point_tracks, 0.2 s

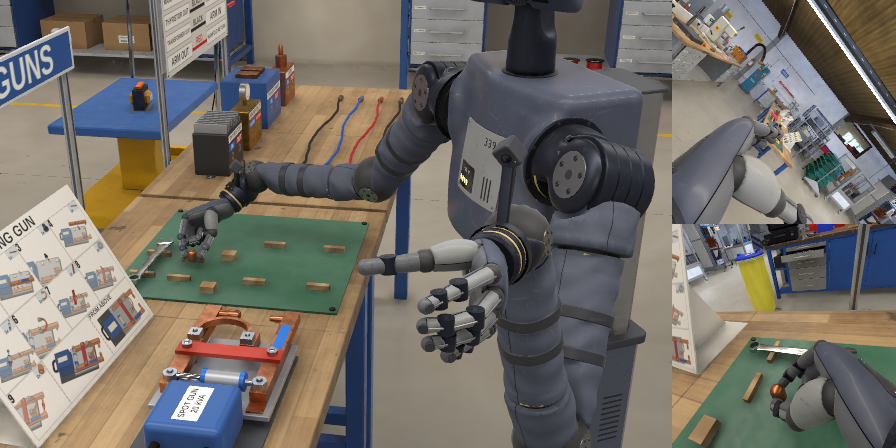R -305 61 1913, -11 92 -38, -99 -6 14, 5, tips 15 33 124, 15 63 125, 7 43 64, -10 41 57, -22 41 52. L 55 56 782, -92 14 -37, -40 -27 88, 96, tips 15 12 123, 21 -106 124, 4 -106 125, -13 -107 122, -28 -104 102. Base. Camera 872, -1 -91 -41
0: (202.0, 200.8, 1.959)
1: (198.2, 252.1, 1.911)
2: (186.8, 251.3, 1.915)
3: (0.015, 0.033, 0.124)
4: (0.015, 0.063, 0.125)
5: (0.007, 0.043, 0.064)
6: (-0.010, 0.041, 0.057)
7: (-0.022, 0.041, 0.052)
10: (513.6, 265.9, 0.827)
11: (369.2, 266.1, 0.833)
12: (430.4, 310.7, 0.731)
13: (0.015, 0.012, 0.123)
14: (0.021, -0.106, 0.124)
15: (0.004, -0.106, 0.125)
16: (-0.013, -0.107, 0.122)
17: (-0.028, -0.104, 0.102)
base: (0.000, 0.000, 0.000)

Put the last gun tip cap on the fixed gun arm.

0: (201.4, 193.8, 1.953)
1: (196.4, 244.9, 1.905)
2: (187.4, 244.3, 1.908)
3: (0.015, 0.042, 0.121)
4: (0.017, 0.054, 0.123)
5: (0.006, 0.044, 0.063)
6: (-0.011, 0.042, 0.056)
7: (-0.022, 0.042, 0.051)
10: (513.6, 266.2, 0.826)
11: (369.2, 266.3, 0.832)
12: (430.4, 311.0, 0.731)
